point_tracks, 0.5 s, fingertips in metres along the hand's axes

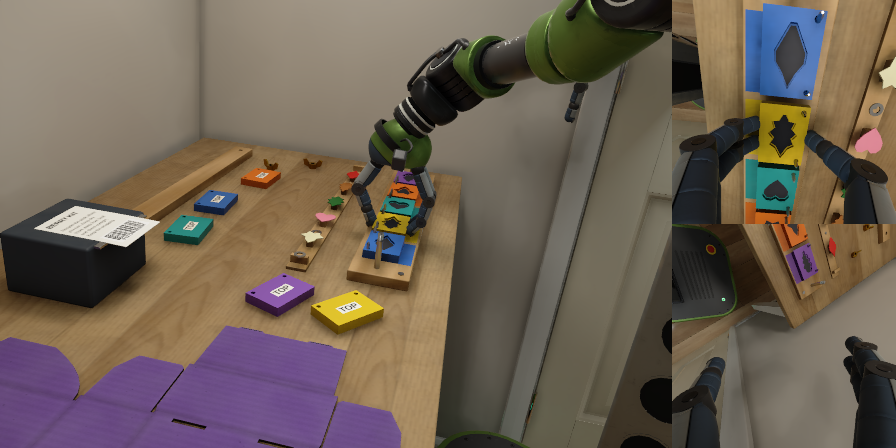R 366 -243 1080, -41 71 57, -70 -65 31, 126, tips 0 -75 146, 12 74 147, -12 74 147. L 84 -7 908, -8 92 37, -97 -16 16, 45, tips 0 30 145, 12 -32 147, -12 -32 146. Base. Camera 373, 9 -92 -39
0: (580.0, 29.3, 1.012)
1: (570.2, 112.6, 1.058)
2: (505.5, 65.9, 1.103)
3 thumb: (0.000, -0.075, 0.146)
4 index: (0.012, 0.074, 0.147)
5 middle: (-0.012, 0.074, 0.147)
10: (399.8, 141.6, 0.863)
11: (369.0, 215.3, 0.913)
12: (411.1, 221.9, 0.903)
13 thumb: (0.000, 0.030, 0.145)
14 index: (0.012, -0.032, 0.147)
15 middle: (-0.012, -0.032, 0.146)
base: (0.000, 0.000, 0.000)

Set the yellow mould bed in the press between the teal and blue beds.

0: (579.8, 29.2, 1.012)
1: (570.2, 112.5, 1.058)
2: (505.4, 65.9, 1.103)
10: (399.5, 142.4, 0.864)
11: (363.7, 215.3, 0.915)
12: (416.5, 223.4, 0.902)
13 thumb: (0.000, 0.038, 0.145)
14 index: (0.012, -0.040, 0.147)
15 middle: (-0.012, -0.041, 0.146)
